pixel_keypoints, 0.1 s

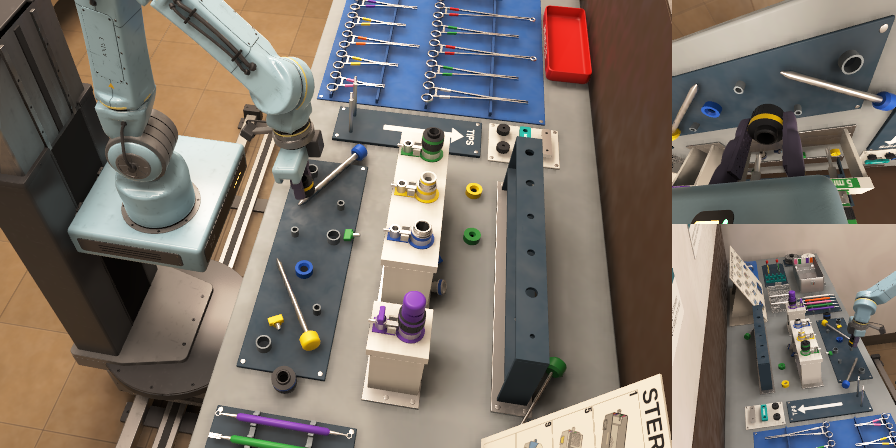R -55 -83 1145, 15 68 72, 21 -73 65, 34. Base. Camera 917, 0 -63 -77

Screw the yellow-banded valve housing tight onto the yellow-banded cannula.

R474333476484423487483412468 B500500500
